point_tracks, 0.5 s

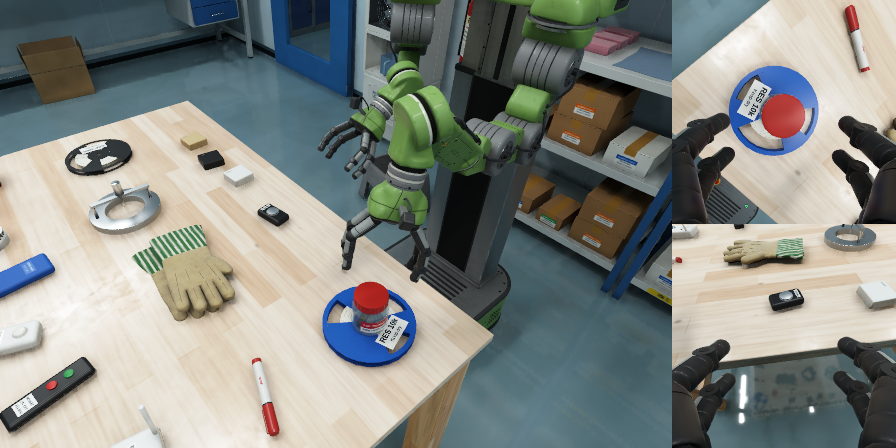R 8 -160 1096, -64 76 5, -56 -51 65, 100, tips 19 -58 147, 18 58 146, -18 58 147, -18 -58 147. L 76 67 750, -19 87 45, -98 -18 -8, 100, tips 19 58 146, 18 -58 146, -18 -57 146, -18 57 146. Camera 694, 0 -76 -65
0: (369.4, 121.6, 1.089)
1: (352.3, 169.4, 1.057)
2: (325.2, 149.2, 1.135)
3: (0.019, -0.058, 0.147)
4: (0.018, 0.058, 0.146)
5: (-0.018, 0.058, 0.147)
6: (-0.018, -0.058, 0.147)
10: (397.8, 199.2, 0.696)
11: (345.1, 256.1, 0.745)
12: (413.7, 268.1, 0.755)
13: (0.019, 0.058, 0.146)
14: (0.018, -0.058, 0.146)
15: (-0.018, -0.057, 0.146)
16: (-0.018, 0.057, 0.146)

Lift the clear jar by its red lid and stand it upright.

0: (369.3, 121.7, 1.089)
1: (352.3, 169.5, 1.057)
2: (325.0, 149.2, 1.135)
3: (0.018, -0.059, 0.147)
10: (410.2, 186.8, 0.710)
11: (351.3, 242.5, 0.739)
12: (417.7, 261.7, 0.754)
14: (0.018, -0.059, 0.146)
15: (-0.018, -0.058, 0.146)
16: (-0.018, 0.058, 0.146)
